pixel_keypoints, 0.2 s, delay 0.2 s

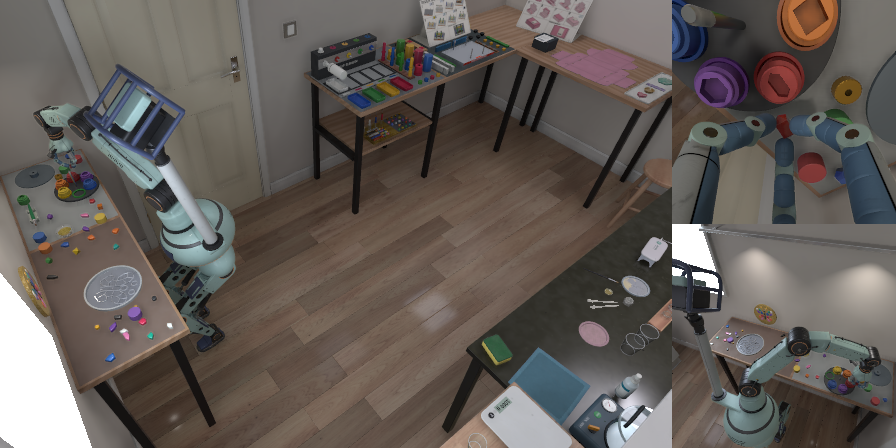R -1221 -277 2120, -2 70 72, -85 -39 36, 15, tips 0 -17 146, 12 8 145, -13 8 145. Base. Camera 1411, 1 -70 -71

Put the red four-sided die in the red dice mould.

R223384488235417490232415487t500501499i499499499m501499499 B500500500
